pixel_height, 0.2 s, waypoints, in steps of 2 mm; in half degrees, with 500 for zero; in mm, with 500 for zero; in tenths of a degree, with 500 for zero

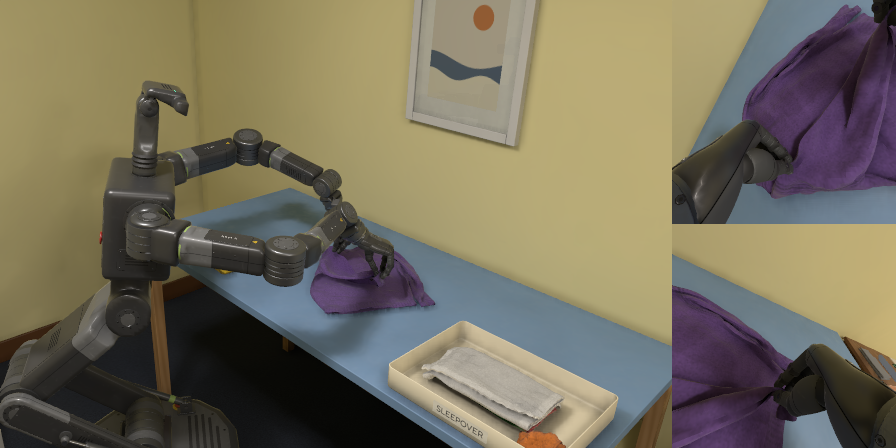R 156 852 1636, 11 99 2, 97 -11 20, 0, tips 14 37 125, 20 51 126, 2 48 126, -12 47 122, -28 49 109. L 32 886 1850, -32 94 -7, -93 -33 -18, 0, tips 14 -42 126, 18 -56 127, 3 -50 126, -12 -47 122, -27 -49 109. Base. Camera 1721, 1 40 92, 100 -3 0

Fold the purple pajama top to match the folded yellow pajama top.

R386268435502500494500t505534484i499481491m503490495r500500500l500500500 L337248417500500503500t505463483i501522491m502511494r500500500l500500500 B500500500
